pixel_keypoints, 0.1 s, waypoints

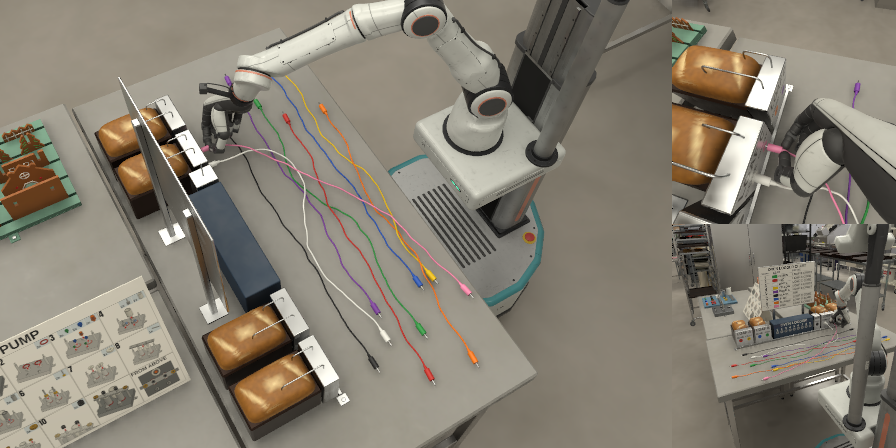R -329 -193 1887, -24 88 41, -43 -48 77, 0, tips 22 54 154, 26 78 156, 9 62 100, -14 58 88, -31 56 80. Base. Camera 1583, 4 -51 -86

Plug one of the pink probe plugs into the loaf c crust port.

R380326497373393497371388497t503504499i500497499m500500500r500499500l500500500 B500500500
